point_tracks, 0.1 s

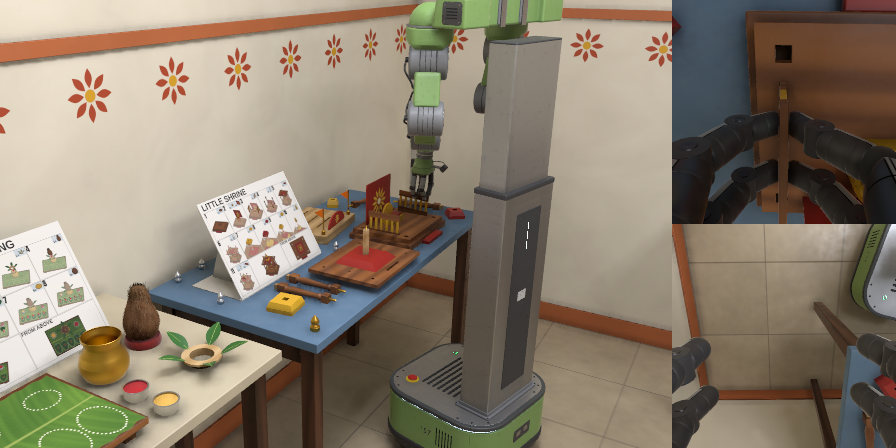R 734 -317 2709, 0 94 34, -50 29 -81, 93, tips 18 -55 147, 18 55 147, -18 54 147, -18 -54 147. L 312 -102 2573, -4 93 38, -53 30 -79, 0, tips 19 7 146, 18 -8 146, -18 -8 147, -18 7 146. Base. Camera 895, 0 -94 -34
0: (527.6, 110.4, 2.668)
1: (528.7, 138.4, 2.755)
2: (520.4, 144.2, 2.663)
3: (0.018, -0.055, 0.147)
4: (0.018, 0.055, 0.147)
5: (-0.018, 0.054, 0.147)
6: (-0.018, -0.054, 0.147)
10: (422.7, 163.9, 2.528)
11: (418.6, 195.9, 2.565)
12: (421.0, 194.4, 2.581)
13: (0.019, 0.007, 0.146)
14: (0.018, -0.008, 0.146)
15: (-0.018, -0.008, 0.147)
16: (-0.018, 0.007, 0.146)
base: (0.000, 0.000, 0.000)

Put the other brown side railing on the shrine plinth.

0: (527.6, 110.4, 2.668)
1: (528.8, 138.4, 2.755)
2: (520.4, 144.2, 2.662)
5: (-0.018, 0.055, 0.147)
6: (-0.018, -0.055, 0.147)
10: (420.9, 163.5, 2.535)
11: (417.8, 195.8, 2.568)
12: (420.2, 194.4, 2.584)
13: (0.019, -0.020, 0.129)
14: (0.018, 0.028, 0.120)
15: (-0.018, 0.030, 0.122)
16: (-0.018, -0.029, 0.120)
